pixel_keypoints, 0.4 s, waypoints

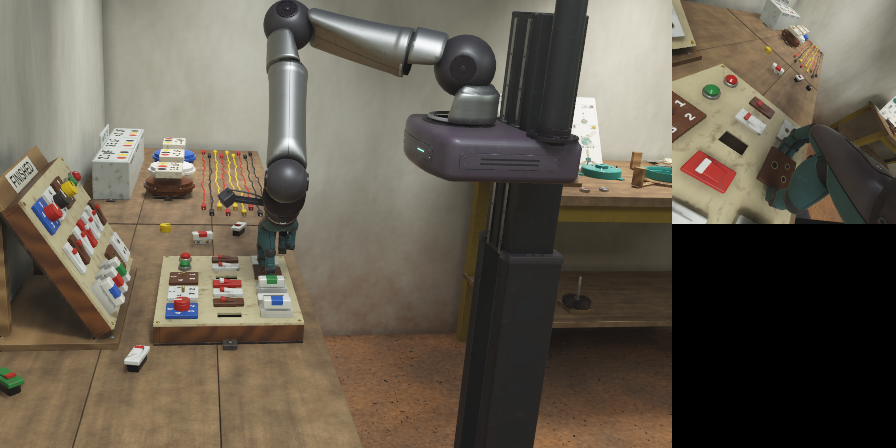R -133 89 1448, -6 95 29, -18 -30 94, 51, tips 16 12 124, 24 78 125, 6 78 126, -10 43 56, -22 42 50. Base. Camera 559, 6 -96 -28

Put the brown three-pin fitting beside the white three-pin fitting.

R433460498433560496430538502t500497500i500506500m500507500r500497505l500498505 B500500500
